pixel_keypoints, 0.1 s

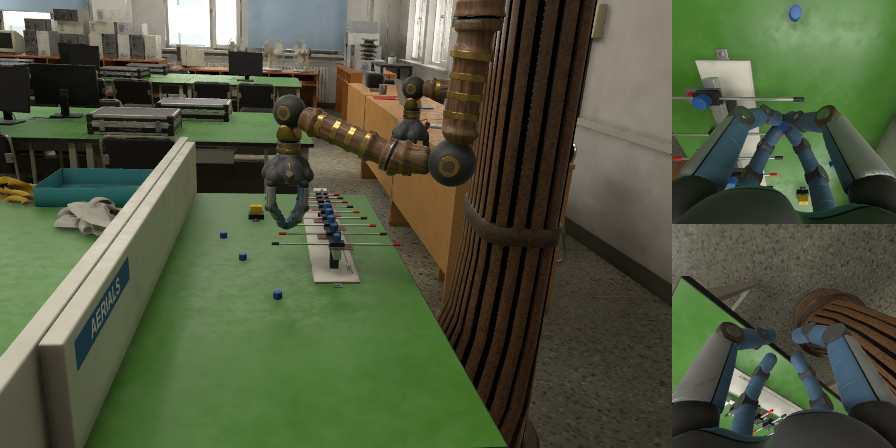R 255 -196 2090, -4 95 32, 10 32 -94, 39, tips 0 -29 179, 29 0 179, 0 29 179, -29 0 179. L -130 -8 1528, -6 95 31, -62 21 -75, 12, tips 0 15 176, 16 0 176, 0 -17 177, -15 0 176. Base. Camera 624, 4 -95 -31

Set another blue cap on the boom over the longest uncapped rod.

R573367500568414502572421498t500500500i500500500m500500500r500500500 L460414537456480540462478534t500463469i450499452m500551452r549500453 B500500500
